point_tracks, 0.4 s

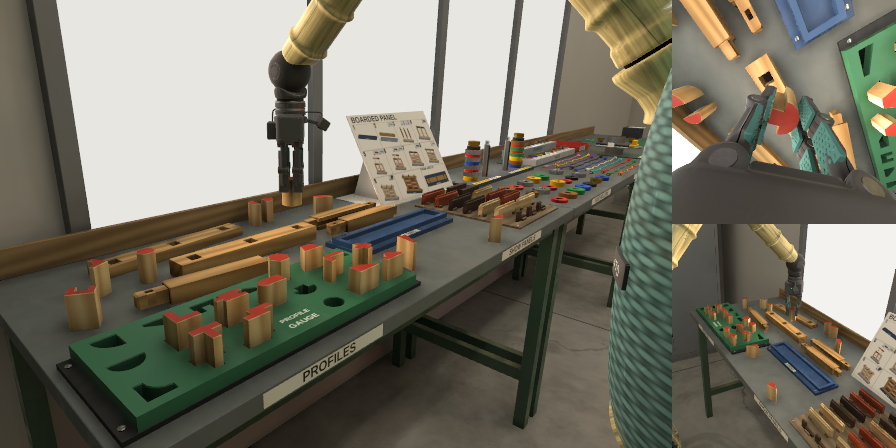R -98 -93 1011, -1 95 30, 3 30 -95, 31. Base. Camera 354, 1 -96 -29
0: (289.6, 125.5, 0.974)
1: (291.3, 178.5, 1.035)
2: (289.8, 183.5, 0.986)
base: (0.000, 0.000, 0.000)

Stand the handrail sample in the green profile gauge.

0: (288.9, 132.8, 0.869)
1: (287.1, 192.2, 0.924)
2: (292.8, 197.1, 0.886)
